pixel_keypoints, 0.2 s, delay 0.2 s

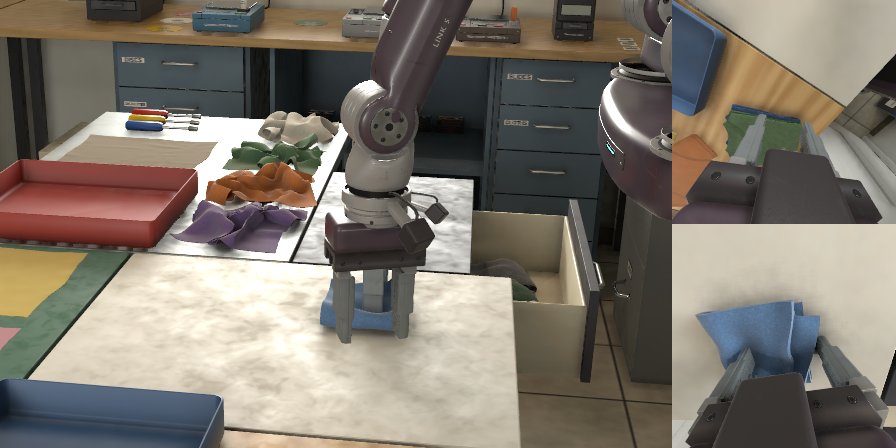R 58 104 1570, -2 97 23, 11 -23 97, 91. L 38 106 1113, -2 94 34, 97 -6 22, 50. Base. Camera 1456, 2 -94 -34

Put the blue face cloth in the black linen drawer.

R542489500536622499541595496 L538489500 B500500500
